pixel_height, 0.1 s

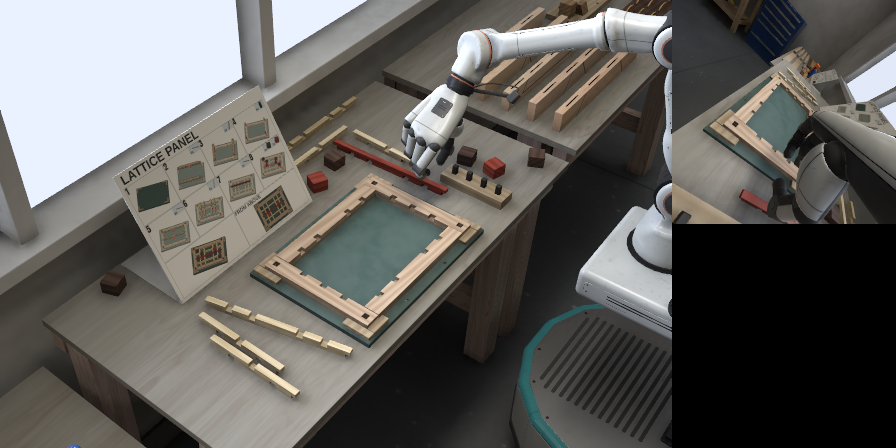R 211 1236 1558, -11 99 8, -64 -1 -77, 24, tips 23 32 157, 24 93 157, 9 62 105, -14 57 94, -30 55 84. Base. Camera 1318, 0 67 74, 100 0 0

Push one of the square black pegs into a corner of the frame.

R433166083503500504490t501508498i501496500m500500500r500500500l500500500 B500500500
